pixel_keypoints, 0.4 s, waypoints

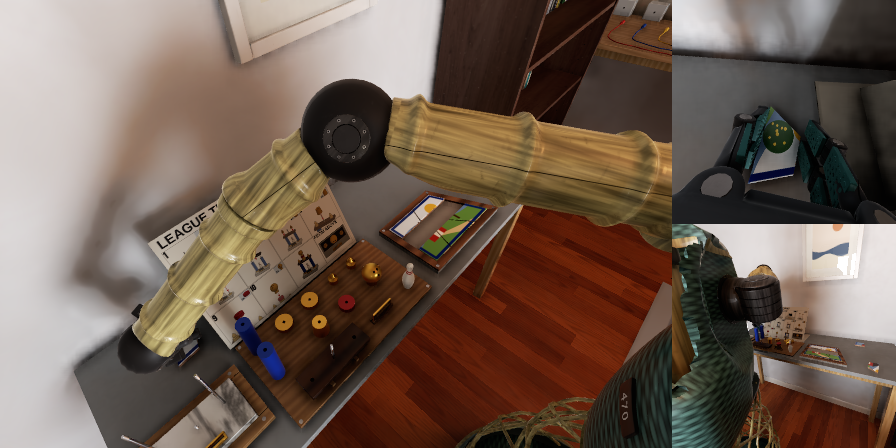R -356 252 798, -19 22 96, 88 -39 27, 50. Camera 755, -8 -67 -74

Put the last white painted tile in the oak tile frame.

R311674412315676426343655424
